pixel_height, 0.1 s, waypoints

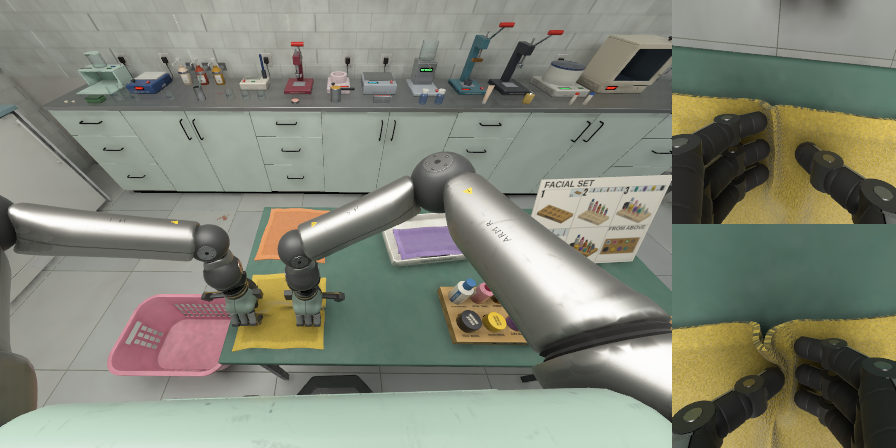R -74 675 229, 0 100 -2, 1 -2 -100, 8, tips 0 -9 140, 23 17 145, 0 17 145, -23 14 145. L -245 674 231, 0 100 -2, -1 2 100, 19, tips 0 18 143, 23 -22 146, 0 -19 146, -23 -18 146. Base. Camera 693, 0 77 64, 100 0 0

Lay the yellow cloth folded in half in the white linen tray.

R310310016501500500499t500497502i500498500m500497500r500500501 L253310016500500499503t500502502i500502501m500500501r500499501 B500500500
